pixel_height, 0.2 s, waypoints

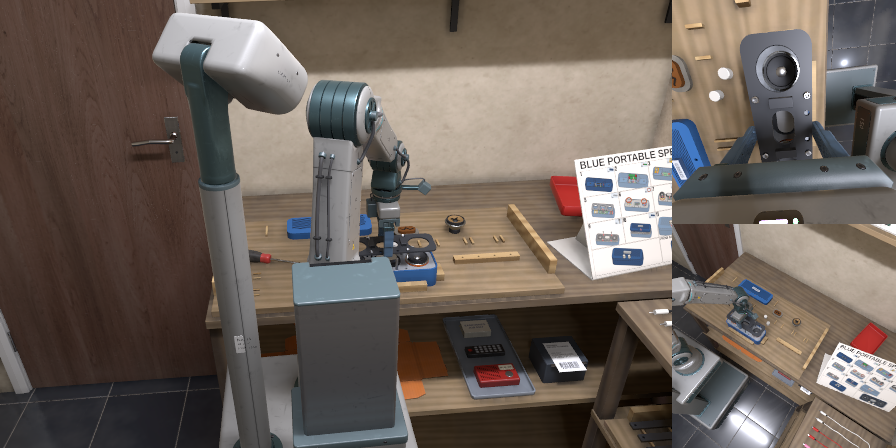R 101 696 1139, 0 100 1, 7 1 -100, 78. Base. Camera 820, -1 49 87, 100 2 0

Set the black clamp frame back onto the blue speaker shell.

R384246112500500500490
